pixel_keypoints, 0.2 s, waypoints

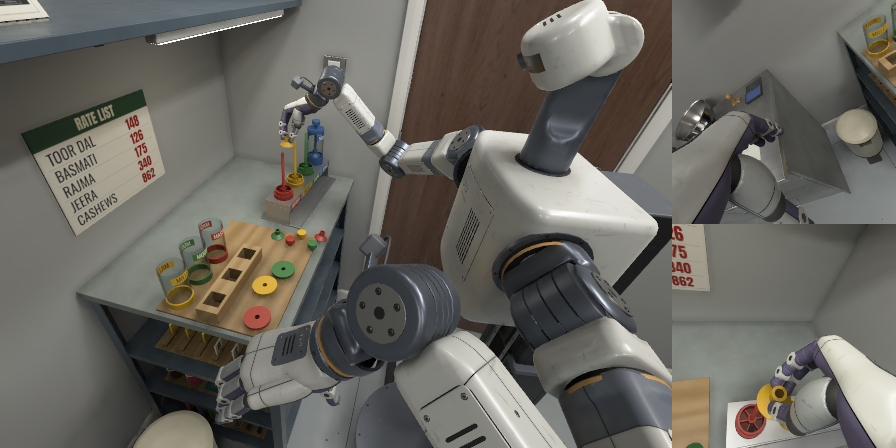R -153 -276 1049, -31 87 39, -66 -49 57, 11, tips 15 31 124, 24 58 126, 7 58 125, -10 43 56, -22 42 51. L -62 200 397, -7 79 61, 99 11 -2, 96, tips 15 12 123, 21 -106 124, 4 -106 125, -13 -107 122, -28 -104 102. Base. Camera 1589, 7 -79 -61

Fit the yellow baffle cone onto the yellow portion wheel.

R466305536457362541454358535t501508498i498494498m500496498r500500500l501499500 B500500500
